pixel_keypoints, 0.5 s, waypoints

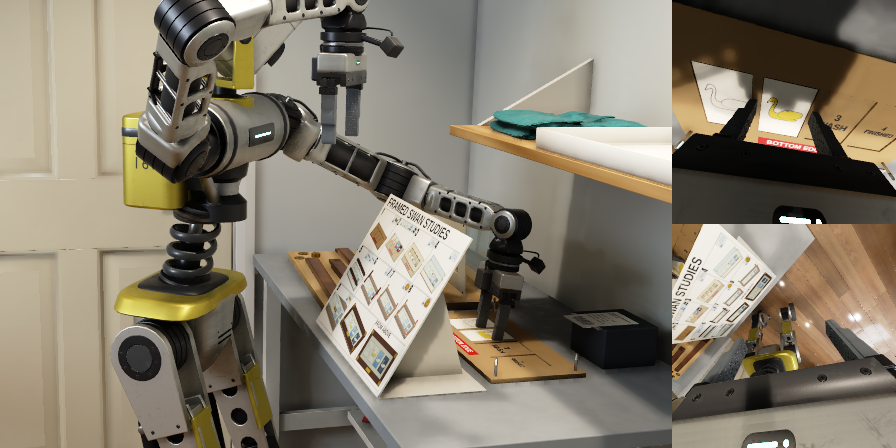R 7 -141 1516, -3 98 20, -30 18 -94, 110. L 301 203 1927, -18 97 16, 24 20 -95, 72. Base. Camera 600, 3 -98 -20

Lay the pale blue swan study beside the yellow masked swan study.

R506244500 L646512519646609521629590520 B500500500
